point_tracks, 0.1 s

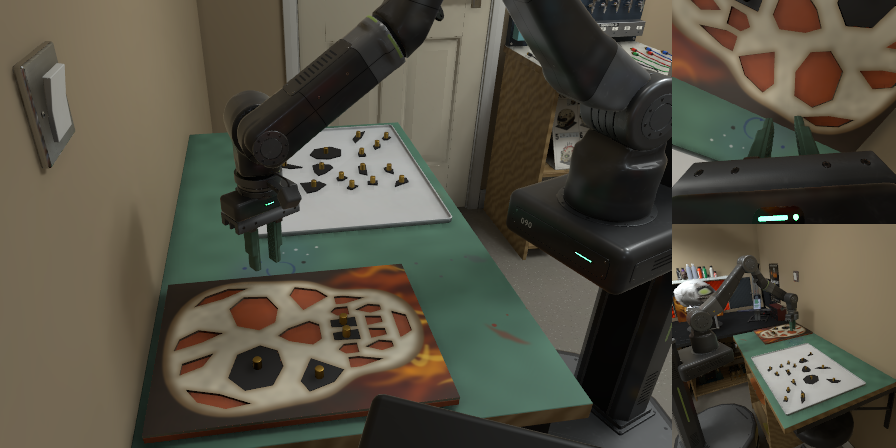R -112 53 896, 0 87 50, -76 33 -57, 27. Base. Camera 571, 0 -86 -51
0: (258.5, 188.6, 0.836)
1: (275.9, 251.3, 0.909)
2: (251.5, 262.1, 0.883)
base: (0.000, 0.000, 0.000)

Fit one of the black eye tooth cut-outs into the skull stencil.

0: (262.0, 169.3, 0.892)
1: (277.0, 228.8, 0.968)
2: (256.6, 239.9, 0.938)
